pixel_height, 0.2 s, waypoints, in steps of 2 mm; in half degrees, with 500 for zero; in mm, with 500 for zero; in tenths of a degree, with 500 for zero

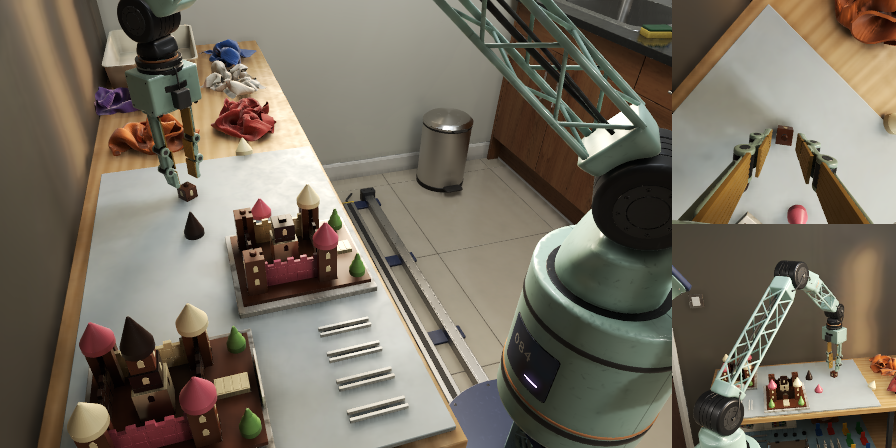R -347 594 1000, 1 100 0, 62 0 79, 45. Base. Camera 1454, 0 60 80, 100 0 0

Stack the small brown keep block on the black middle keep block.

R182171430500500500500
